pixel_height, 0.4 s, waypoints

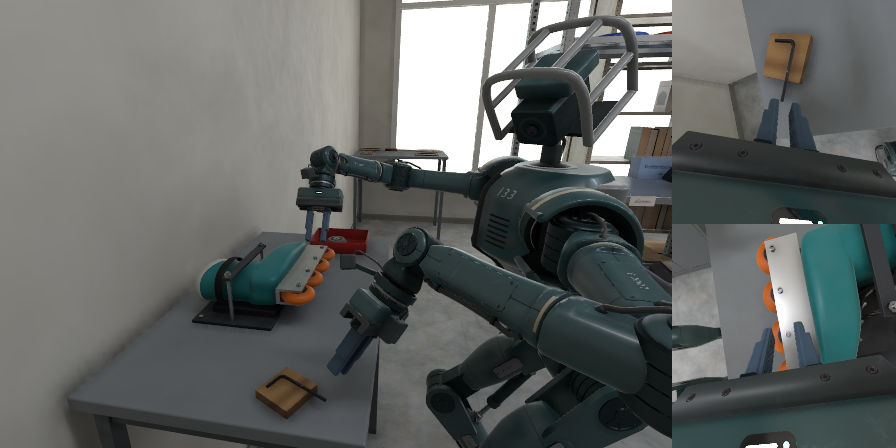R -51 298 835, -10 82 -56, -98 0 18, 26. L 5 370 459, -56 81 -17, 52 51 68, 15. Base. Camera 438, 0 30 95, 100 1 0

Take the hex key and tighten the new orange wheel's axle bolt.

R315236141 L336368061500500500500 B500500500
